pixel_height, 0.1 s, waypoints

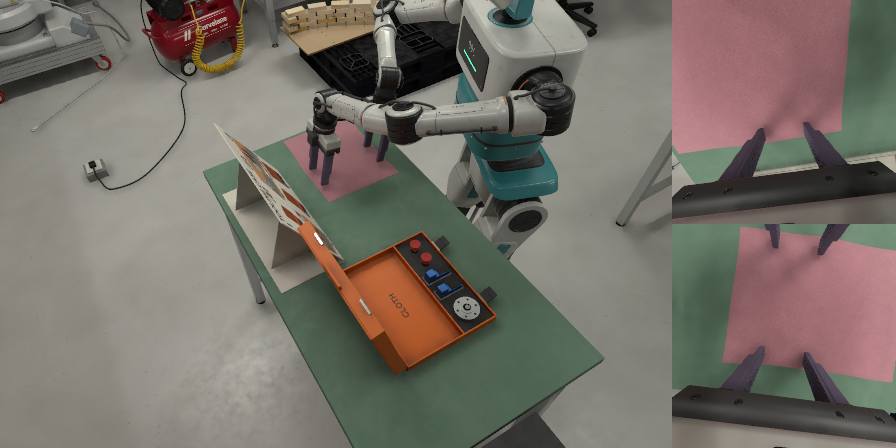R 65 1067 1183, -16 98 -9, -47 0 88, 70. L -111 1066 1086, -17 98 -9, 48 0 -88, 70. Base. Camera 1087, -4 77 64, 100 5 0

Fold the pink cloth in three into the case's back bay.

R373151013500500500500 L318174013501501500500 B499500500
